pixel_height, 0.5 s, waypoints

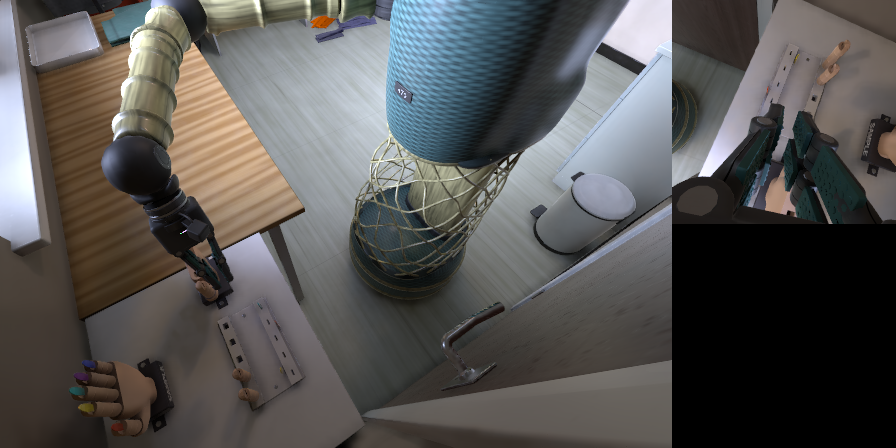R -237 555 230, 27 89 -36, -80 0 -60, 13. Base. Camera 759, -2 86 52, 100 2 0

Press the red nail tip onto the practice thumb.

R273319086500489501500 B500500500
